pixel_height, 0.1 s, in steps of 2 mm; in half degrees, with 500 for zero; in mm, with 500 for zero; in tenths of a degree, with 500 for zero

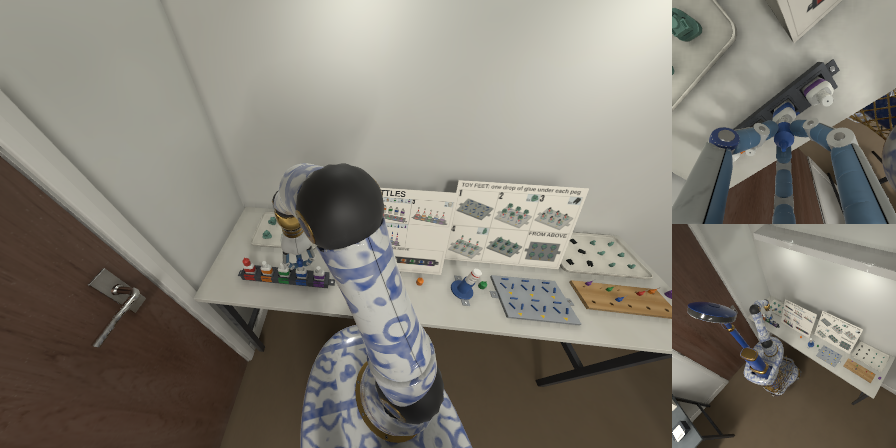R -118 615 411, 0 100 -2, 26 -2 -96, 17, tips 0 -16 146, 15 8 146, -14 8 146. Base. Camera 1507, 0 73 69, 100 0 0

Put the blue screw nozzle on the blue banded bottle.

R299262442500500500485t500506497i493496496m507496496 B500500500
